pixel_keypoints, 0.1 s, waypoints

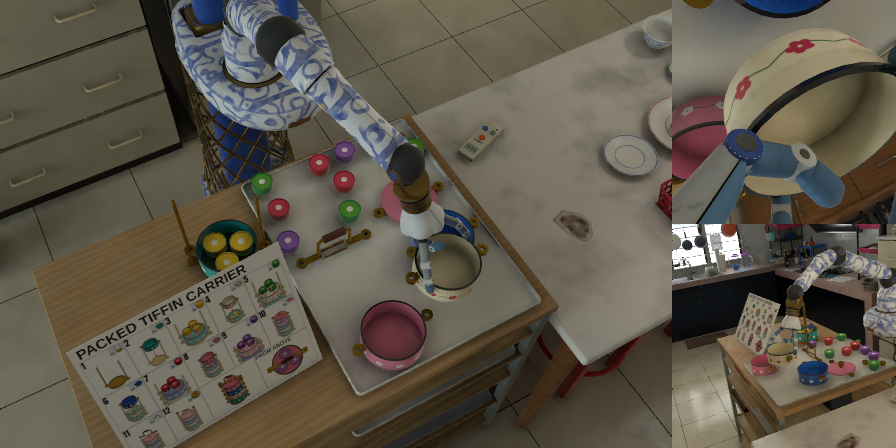R 201 65 1483, 29 70 65, 75 26 -61, 113, tips 0 27 98, 72 38 146, -75 40 144. Base. Camera 1419, -1 -55 -84

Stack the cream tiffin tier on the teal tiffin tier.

R532446477525499477569525480t500500500i488498504m510499503 B500500500
